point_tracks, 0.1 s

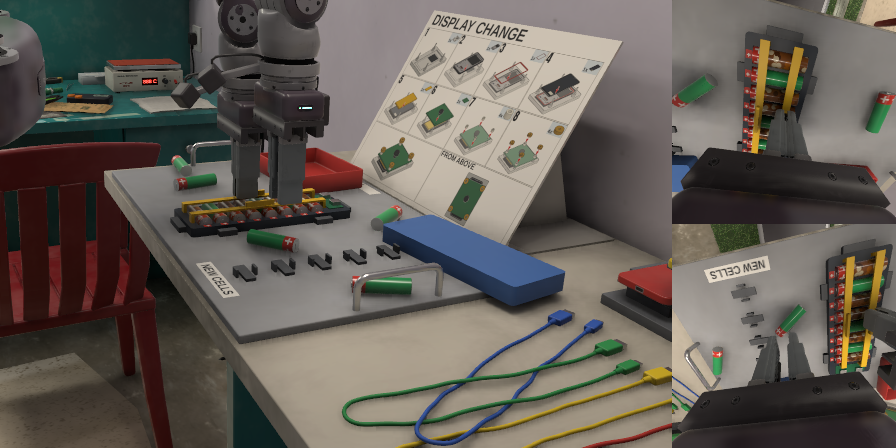R -59 -40 935, -5 94 33, -44 -31 84, 16. L -122 -49 1064, -5 94 34, -44 -32 83, 3. Base. Camera 363, 4 -94 -33
0: (287.5, 87.8, 0.896)
1: (290.6, 193.7, 0.920)
2: (278.9, 185.2, 0.950)
10: (245.3, 98.0, 1.023)
11: (241.3, 184.3, 1.074)
12: (247.3, 189.1, 1.055)
base: (0.000, 0.000, 0.000)

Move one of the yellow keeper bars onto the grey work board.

0: (287.7, 87.7, 0.896)
1: (290.5, 193.6, 0.920)
2: (278.8, 185.1, 0.950)
10: (245.1, 93.6, 1.021)
11: (241.6, 180.5, 1.070)
12: (246.8, 184.7, 1.054)
